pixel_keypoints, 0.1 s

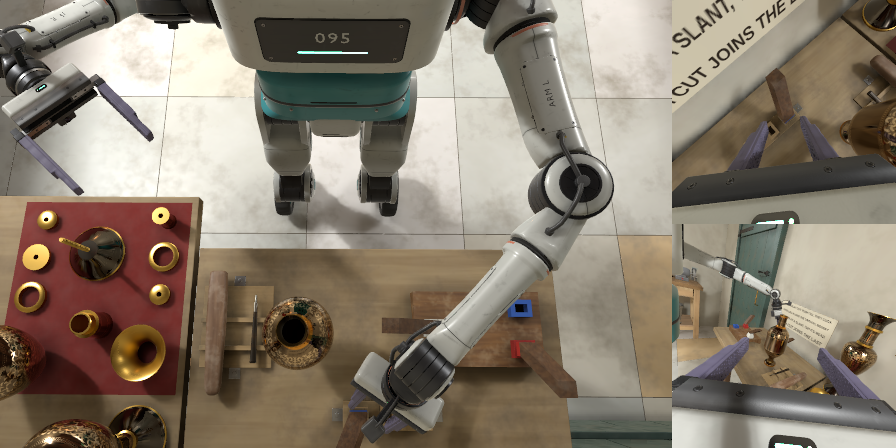R -363 -105 744, 73 68 -8, -67 67 -33, 128. L 63 331 805, -20 55 81, -83 -53 16, 60. Base. Camera 1007, 0 -25 -97

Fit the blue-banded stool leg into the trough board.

R226328500 L546752539510763531549796536 B500500500
